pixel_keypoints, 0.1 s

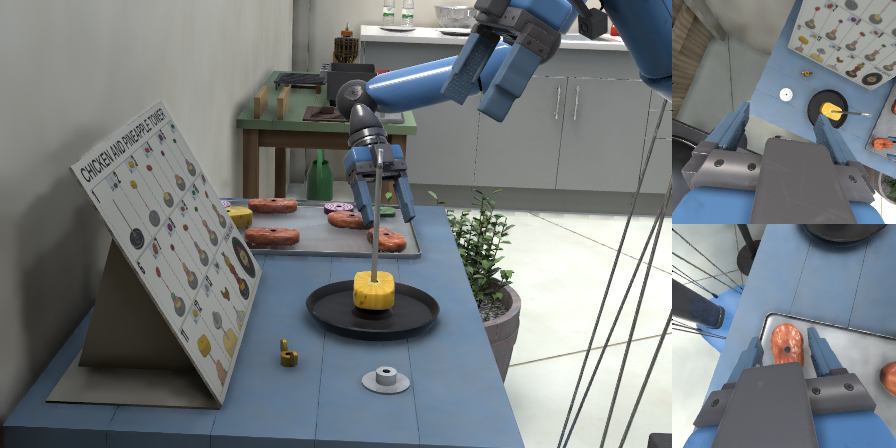R 89 -14 1462, 23 91 -33, -92 9 -39, 65. L 145 -132 903, -48 86 15, -24 -30 92, 94. Base. Camera 474, 3 -95 -30

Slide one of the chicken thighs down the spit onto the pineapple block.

R533410504572501504528507504 L696157500 B500500500
